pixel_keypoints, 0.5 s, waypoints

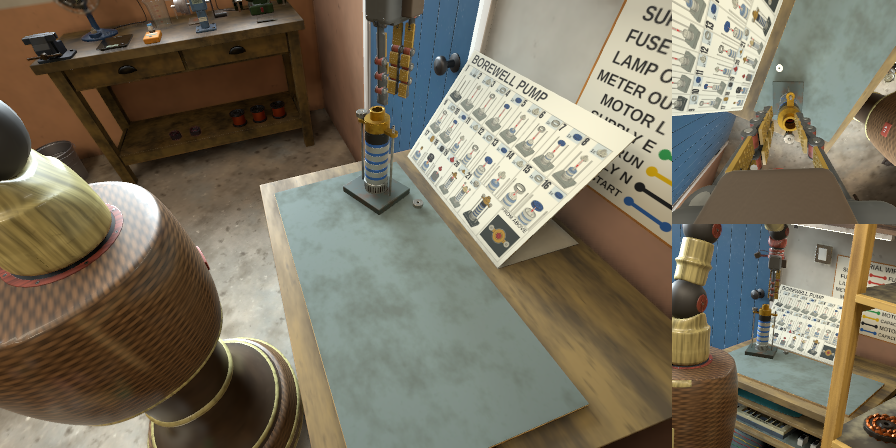R 106 -261 622, 8 69 72, -71 55 -44, 35. Base. Camera 555, -8 -69 -72

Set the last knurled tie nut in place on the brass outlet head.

R595286546598370532576382548
